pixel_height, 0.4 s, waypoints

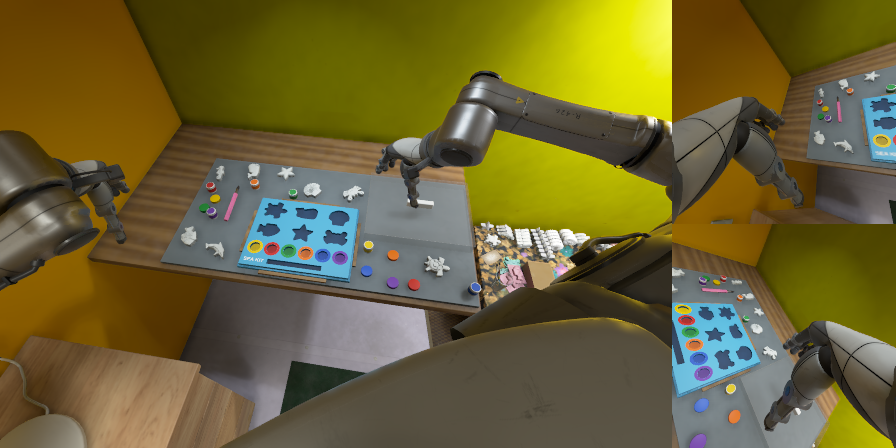R 137 517 480, 0 100 0, -44 0 90, 104, tips 9 -10 133, 25 112 135, 7 113 135, -11 113 131. L -402 458 359, 0 100 0, 44 0 -90, 104, tips 9 10 133, 25 -112 135, 6 -113 135, -11 -113 131. Base. Head -26 55. Camera 803, 0 81 58, 100 0 0

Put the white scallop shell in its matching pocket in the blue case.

R396184287 L120210345 B499501492
